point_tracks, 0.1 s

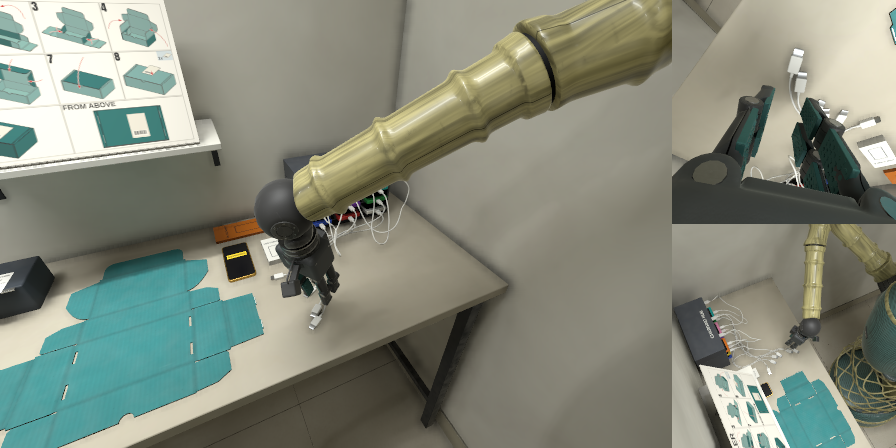R -31 125 595, 18 63 76, -85 -29 44, 32. Base. Camera 532, 0 -83 -56
0: (304.2, 251.8, 0.505)
1: (330.3, 290.2, 0.584)
2: (309.0, 280.2, 0.607)
base: (0.000, 0.000, 0.000)

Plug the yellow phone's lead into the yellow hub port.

0: (305.8, 266.6, 0.522)
1: (330.5, 301.2, 0.603)
2: (309.2, 291.8, 0.624)
